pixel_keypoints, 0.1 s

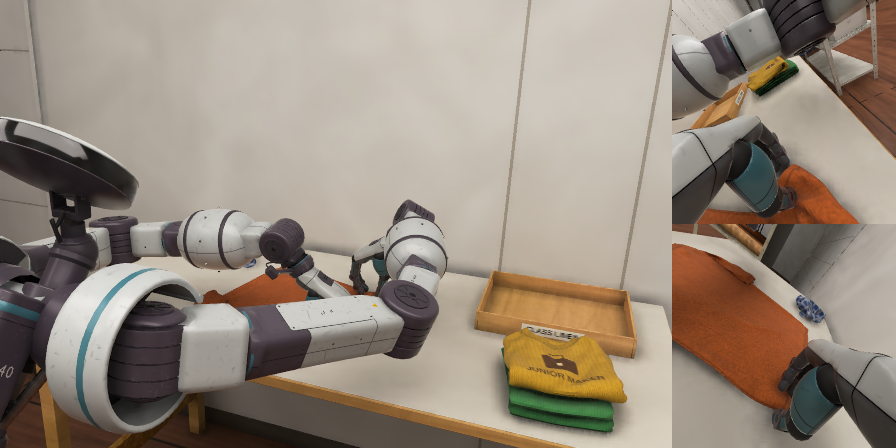R 94 181 1667, 3 93 37, -84 -18 52, 29, tips 22 33 153, 30 83 154, 6 84 155. L -16 263 1394, -3 95 30, -99 -7 14, 34, tips 21 -30 153, 30 -85 155, 6 -85 154. Base. Camera 1487, 3 -95 -30

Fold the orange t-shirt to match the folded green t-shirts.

R533538501t500500500i500500500m500500500 L493600501481670500502673501t500499500i500500500m500499500 B500500500
